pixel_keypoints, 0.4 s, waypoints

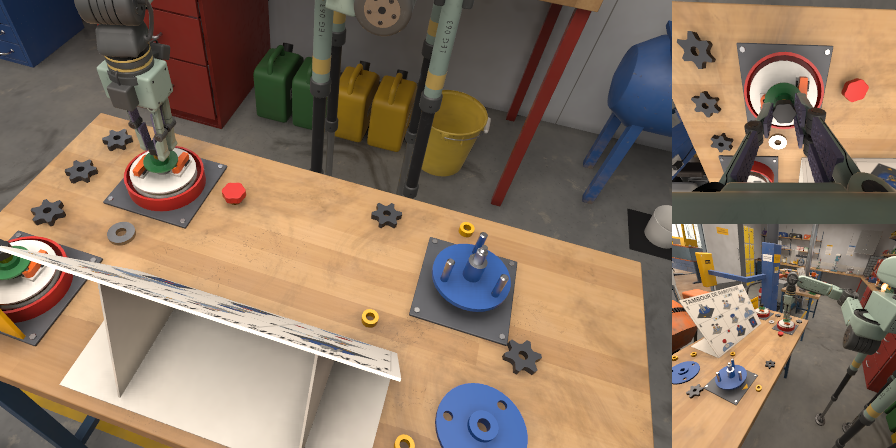R -299 -136 832, -5 63 78, 95 26 -15, 26. Camera 680, 5 -63 -78

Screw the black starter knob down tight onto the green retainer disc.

R301284501317371502323381499
